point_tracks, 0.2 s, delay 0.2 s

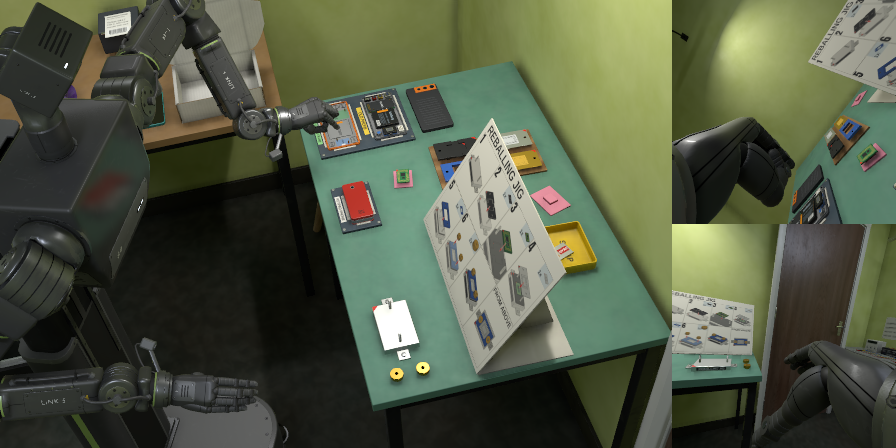R -186 291 1528, 66 13 74, 75 -3 -66, 81, tips 13 -10 103, 18 89 104, 3 90 105, -11 90 102, -24 88 86. L -2 -222 1916, 67 21 72, -69 53 49, 0, tips 18 -37 68, 15 -40 105, 5 -37 62, -9 -34 56, -19 -33 50. Base. Camera 1404, -10 -68 -73
0: (179.9, 384.2, 1.439)
1: (214.5, 380.9, 1.561)
2: (251.5, 386.2, 1.495)
3: (0.013, -0.010, 0.103)
4: (0.018, 0.089, 0.104)
5: (0.003, 0.090, 0.105)
6: (-0.011, 0.090, 0.102)
7: (-0.024, 0.088, 0.086)
10: (297.5, 109.2, 1.830)
11: (331.3, 127.8, 1.921)
12: (337.4, 122.6, 1.911)
13: (0.018, -0.037, 0.068)
14: (0.015, -0.040, 0.105)
15: (0.005, -0.037, 0.062)
16: (-0.009, -0.034, 0.056)
17: (-0.019, -0.033, 0.050)
base: (0.000, 0.000, 0.000)

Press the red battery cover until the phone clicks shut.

0: (179.9, 384.4, 1.439)
1: (214.6, 381.0, 1.561)
2: (251.6, 386.3, 1.495)
10: (293.3, 106.5, 1.835)
11: (329.2, 122.6, 1.924)
12: (334.9, 117.2, 1.914)
16: (-0.008, -0.034, 0.056)
